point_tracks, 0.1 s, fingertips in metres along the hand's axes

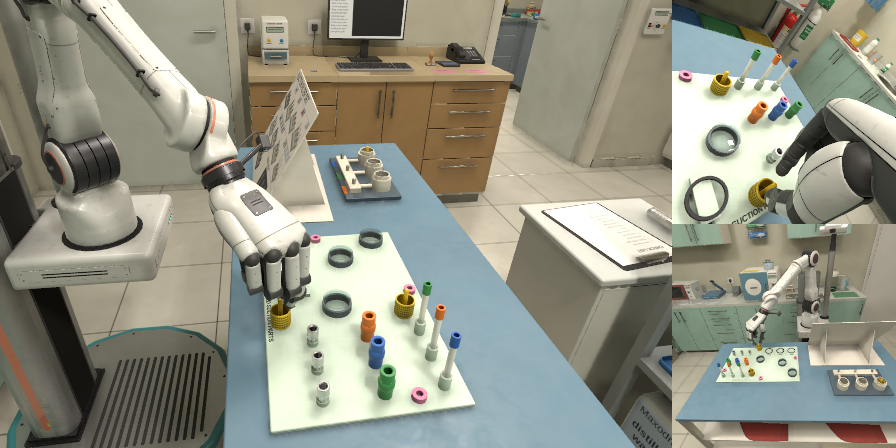R -90 112 705, 0 88 48, 76 31 -57, 7, tips 21 46 177, 22 87 178, 9 62 105, -14 57 94, -30 55 84. Base. Camera 541, 4 -85 -52
0: (274.2, 227.3, 0.648)
1: (273.6, 288.9, 0.713)
2: (285.3, 295.7, 0.698)
3 thumb: (0.021, 0.046, 0.177)
4 index: (0.022, 0.087, 0.178)
5 middle: (0.009, 0.062, 0.105)
6 ring: (-0.014, 0.057, 0.094)
7 little: (-0.030, 0.055, 0.084)
base: (0.000, 0.000, 0.000)

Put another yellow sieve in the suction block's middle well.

0: (274.1, 232.5, 0.653)
1: (273.5, 293.2, 0.718)
2: (285.1, 300.0, 0.703)
3 thumb: (0.021, 0.045, 0.176)
7 little: (-0.030, 0.056, 0.083)
